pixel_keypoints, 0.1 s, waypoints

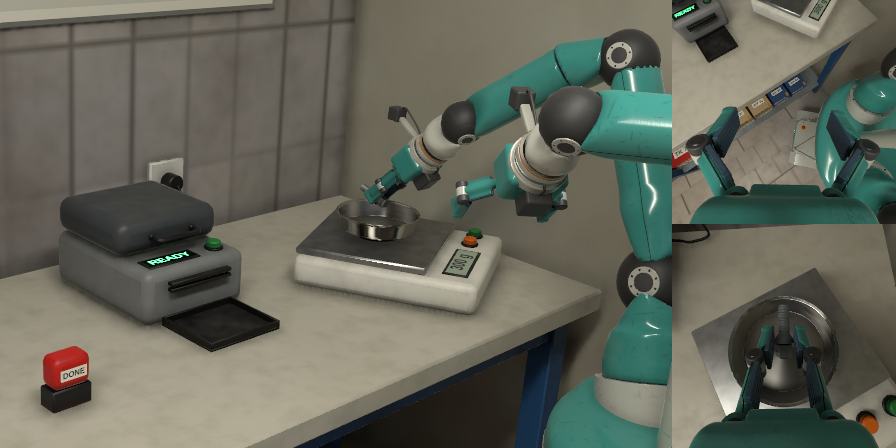R 78 -56 1995, -56 47 68, 69 -18 70, 22. L 198 -15 1367, -20 39 90, 98 4 20, 96. Camera 1621, 7 -94 -33

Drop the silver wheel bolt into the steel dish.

R582409502539462506545459498 L695416500
